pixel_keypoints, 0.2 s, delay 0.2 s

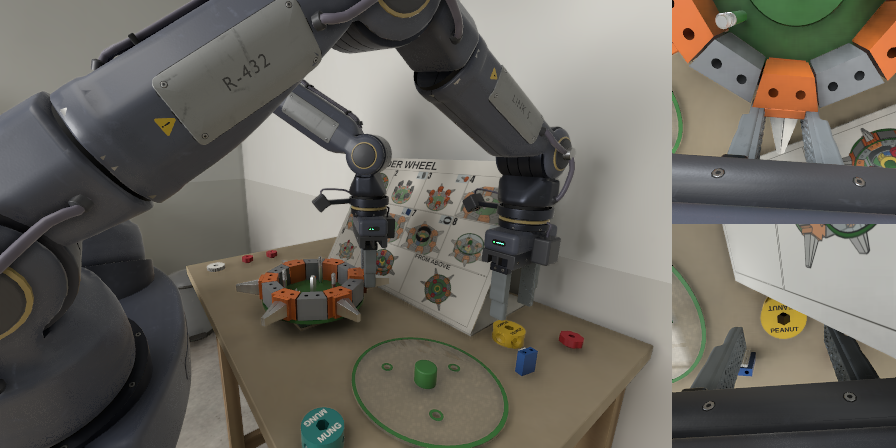R 270 121 478, 2 97 24, 85 -14 51, 65. L 60 98 589, 1 97 24, -5 -23 97, 29. Base. Camera 300, -2 -97 -24

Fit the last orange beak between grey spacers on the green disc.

L532487501528570513534591489
